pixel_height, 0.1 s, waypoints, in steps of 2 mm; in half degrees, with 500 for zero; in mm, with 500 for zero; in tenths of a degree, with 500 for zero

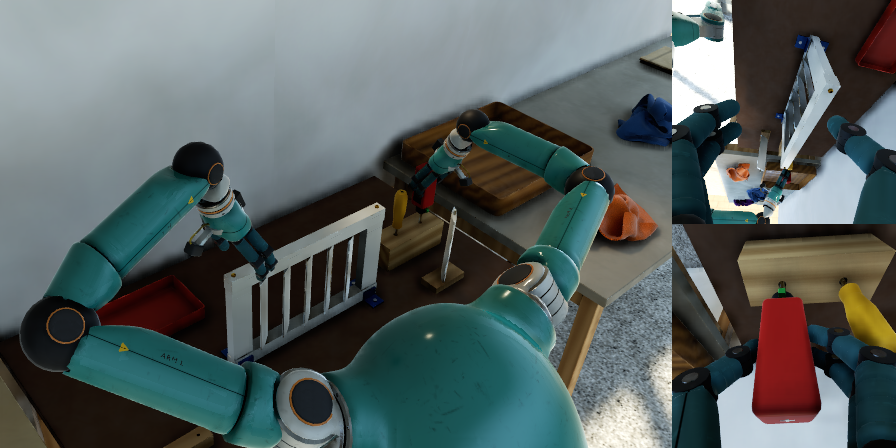R 275 993 1507, -29 90 32, -75 -1 -66, 36, tips 0 -26 145, 12 27 146, -12 26 146. L -111 800 973, 23 93 29, -78 0 63, 79, tips 0 49 145, 12 -47 147, -12 -47 147. Base. Camera 1935, 3 60 80, 100 -6 0

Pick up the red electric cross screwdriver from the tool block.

R428168495500501499485t500527488i500477492m500477492 L243255568500500500501t500500501i500500500m500500500 B499500500
